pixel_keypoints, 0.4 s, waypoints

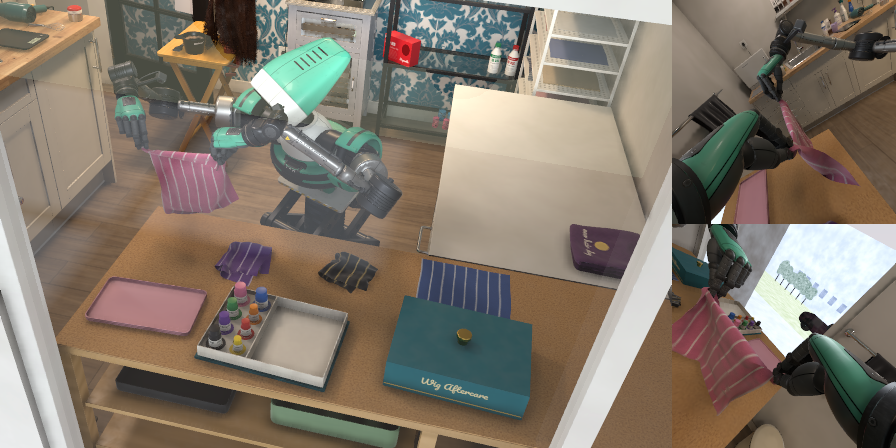R -531 -218 1789, 11 96 27, 30 23 -93, 0, tips 18 42 125, 24 49 125, 4 43 124, -10 43 56, -22 42 51. L -308 -174 1753, -34 64 69, 90 42 6, 0, tips 16 -43 125, 24 -51 126, 7 -45 125, -10 -43 56, -22 -41 51. Base. Camera 1993, 7 -80 -59

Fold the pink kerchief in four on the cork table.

R301312506309376506309377506t499521491i497490496m500494496r500500500l500500500 L397350506391400506384396507t501477490i497513495m498507495r500500500l500500500 B500500500
